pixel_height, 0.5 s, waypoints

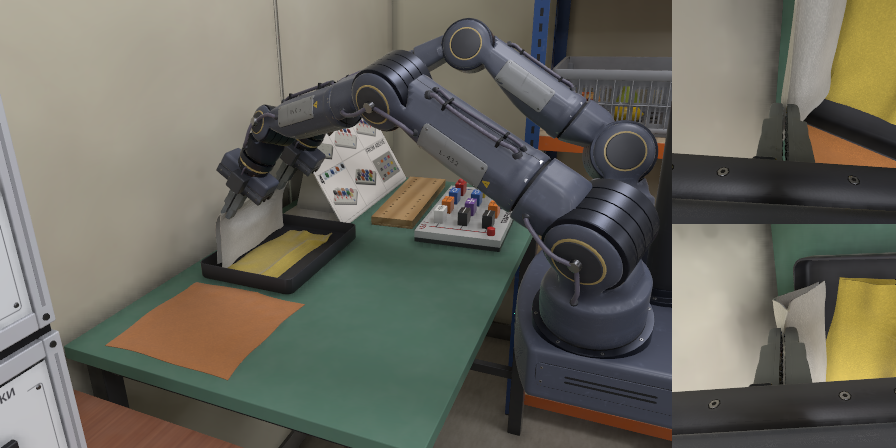R -147 414 1326, -52 82 25, 74 57 -36, 2. L -236 416 1153, -51 82 26, 73 57 -36, 2. Base. Camera 550, -2 37 93, 100 4 0

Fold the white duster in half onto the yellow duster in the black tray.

R292193111500500500501 L243223110500500500501 B500500500
